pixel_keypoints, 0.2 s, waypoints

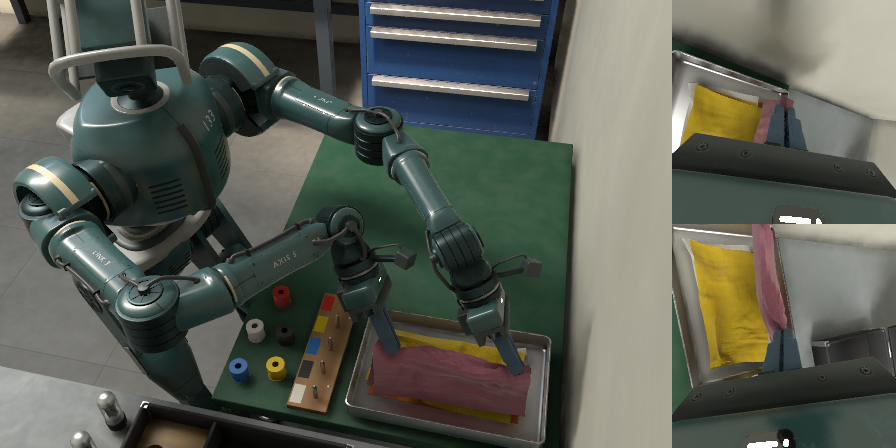R 87 188 1137, 40 89 21, -23 32 -92, 2. L 273 215 1099, 46 87 19, -24 33 -91, 3. Base. Camera 1076, -6 -71 -70

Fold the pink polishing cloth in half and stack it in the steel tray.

R526582509555677507554685511 L644613508676717510676707506 B500500500
